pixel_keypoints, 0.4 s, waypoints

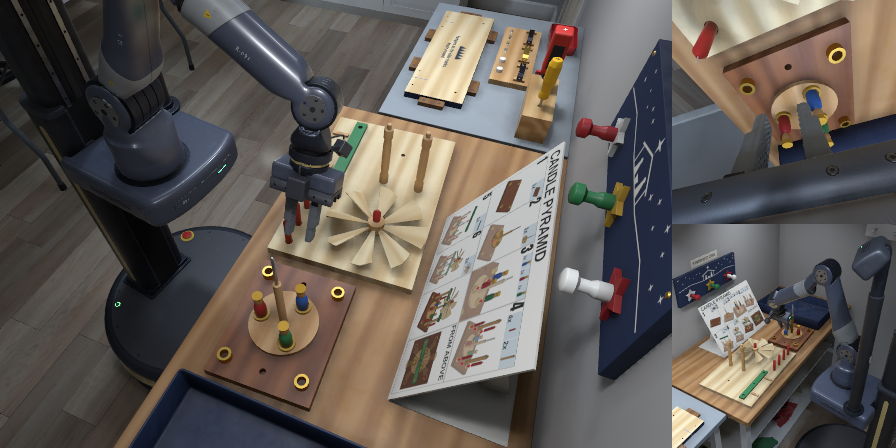R -62 11 810, -16 86 48, 91 31 -26, 29. Base. Camera 774, 0 -64 -77

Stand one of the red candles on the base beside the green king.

R446377584436460586461465596 B500500500
